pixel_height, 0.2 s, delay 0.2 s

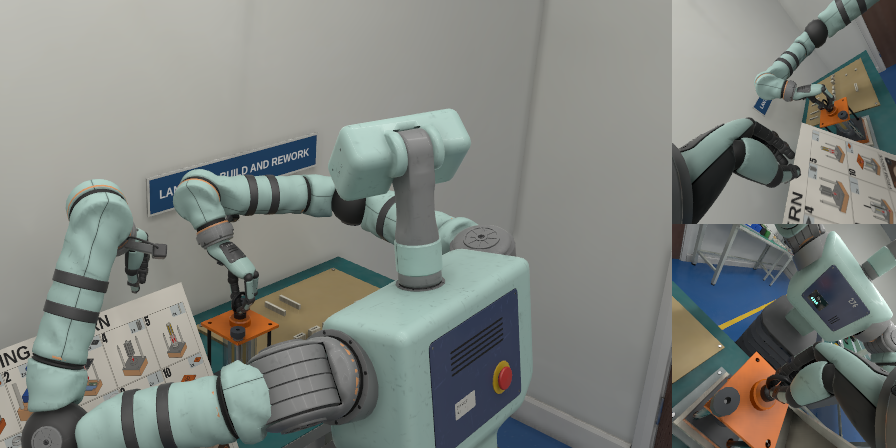R -126 768 1454, 0 100 -1, 73 -1 -69, 0, tips 13 33 105, 20 44 105, 6 45 106. L -264 633 1260, 1 98 17, -5 17 -98, 9, tips 13 -29 105, 18 -50 105, 4 -50 106. Base. Camera 957, 2 39 92, 100 -5 0

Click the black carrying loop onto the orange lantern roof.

R239310176501500500500t501509496i499493499m499493497 L136280324500500500499i500500499m500500500 B500500500
